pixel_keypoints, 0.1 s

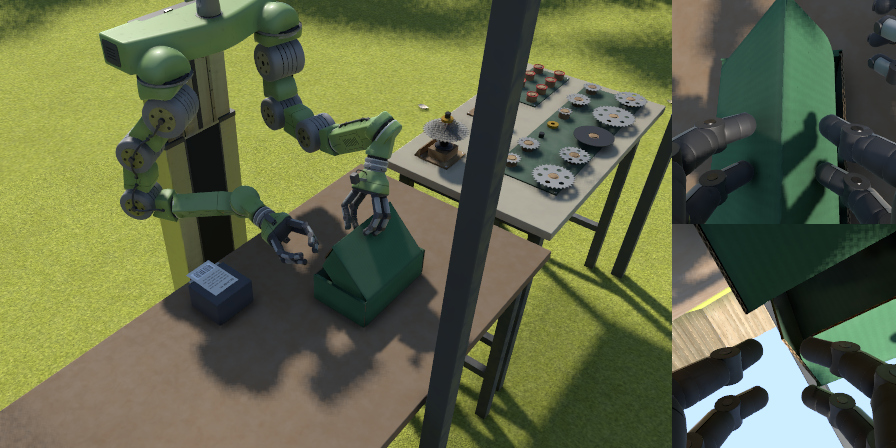R -75 71 1641, 70 52 -49, 67 -72 19, 24, tips 18 -21 145, 18 19 145, -18 20 145, -18 -19 145. L 66 11 1636, -21 97 12, -76 -24 60, 40, tips 19 30 145, 18 -26 145, -18 -29 145, -18 31 145. Base. Camera 2002, 1 -78 -63

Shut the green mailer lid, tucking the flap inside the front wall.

R437496496461549504474527497t500497502i500504501m500503502r500497501 L527441515515509508530511508t500500500i500501499m500501500r500497500 B500500500
